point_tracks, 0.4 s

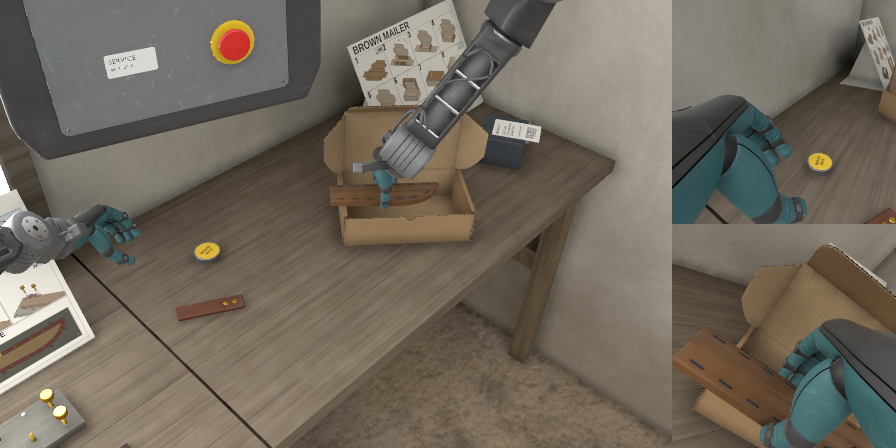R 91 -64 1321, -2 68 73, -8 -73 68, 46, tips 15 15 125, 21 76 125, 4 76 125, -13 77 121. L -367 40 1191, 52 50 69, 12 76 -64, 44, tips 15 -17 124, 21 -77 126, 4 -76 126, -12 -76 121. Base. Camera 966, 1 -76 -65
0: (386.1, 144.0, 1.233)
1: (383.4, 202.6, 1.299)
2: (379.0, 179.1, 1.343)
3: (0.015, 0.015, 0.125)
4: (0.021, 0.076, 0.125)
5: (0.004, 0.076, 0.125)
6: (-0.013, 0.077, 0.121)
10: (75.7, 210.6, 1.108)
11: (127.5, 259.4, 1.171)
12: (130.4, 231.5, 1.211)
13: (0.015, -0.017, 0.124)
14: (0.021, -0.077, 0.126)
15: (0.004, -0.076, 0.126)
16: (-0.012, -0.076, 0.121)
base: (0.000, 0.000, 0.000)

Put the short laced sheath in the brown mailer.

0: (407.9, 133.0, 1.322)
1: (404.0, 185.9, 1.392)
2: (400.3, 169.1, 1.427)
3: (0.015, 0.036, 0.121)
4: (0.020, 0.064, 0.123)
5: (0.004, 0.069, 0.124)
6: (-0.012, 0.075, 0.121)
10: (75.7, 210.6, 1.108)
11: (127.5, 259.4, 1.171)
12: (130.4, 231.4, 1.211)
14: (0.021, -0.076, 0.126)
16: (-0.013, -0.076, 0.121)
